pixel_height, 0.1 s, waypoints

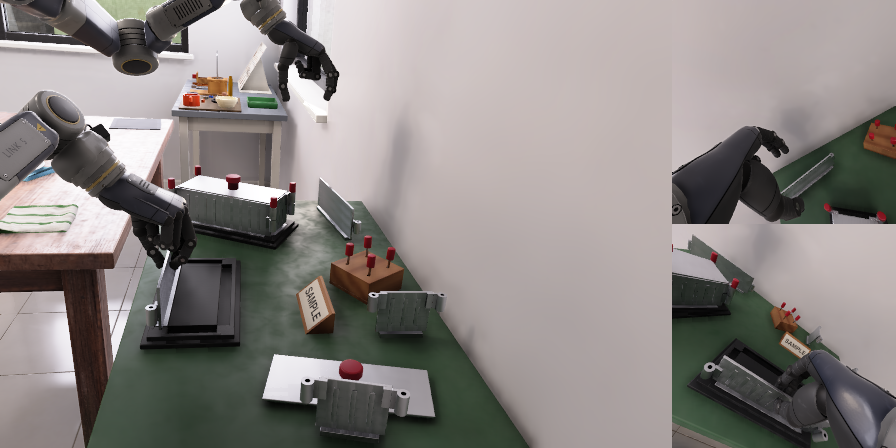R -218 353 675, 11 99 2, 98 -12 13, 5, tips 14 36 124, 24 55 126, 5 56 125, -10 41 56, -22 41 51. L -44 148 1008, 11 99 -13, -97 8 -22, 64, tips 15 -6 124, 24 -84 126, 6 -87 125, -10 -40 67, -21 -39 60. Base. Camera 426, 3 38 92, 100 -8 0

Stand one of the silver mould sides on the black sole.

R167245093501500498507t501497500i499505500m500504500r500500501l501499501 L320114238497496498479t500488500i500511500m500512500r500500499l501501500 B500500500
